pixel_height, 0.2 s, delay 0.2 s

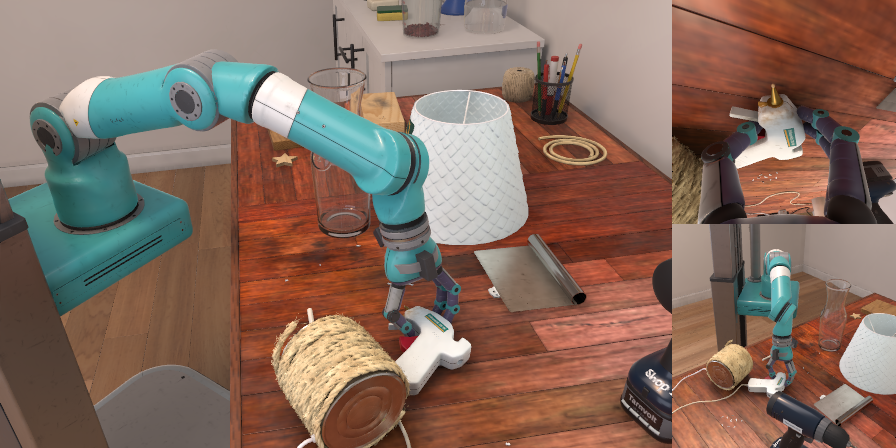R 92 542 617, 20 97 -11, 88 -13 47, 35, tips 0 -27 122, 10 19 123, -10 25 123. Camera 573, -3 53 85, 100 5 0

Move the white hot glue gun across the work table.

R428286044500534501485t500517495i500488496m500488497
